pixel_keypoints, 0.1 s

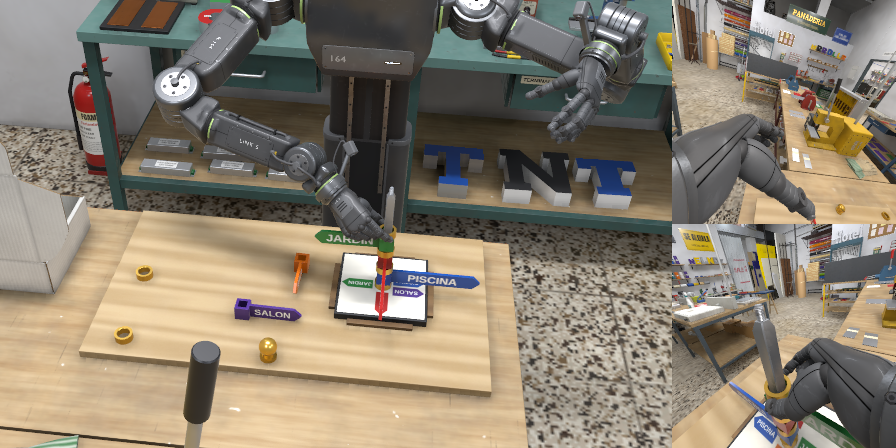R 94 13 1517, 72 45 52, 18 61 -78, 21, tips 12 15 105, 12 60 106, 6 38 53, -9 36 47, -18 35 43. L 326 -177 1260, -84 50 22, -18 -63 75, 81, tips 13 10 103, 18 -89 104, 3 -89 105, -11 -90 102, -24 -88 86. Base. Camera 1154, 3 -77 -64

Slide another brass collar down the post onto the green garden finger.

R492462494535494497541519492t500492500i501509500m500499503r500500502l500498502 L773270500693307500717357500 B500500500
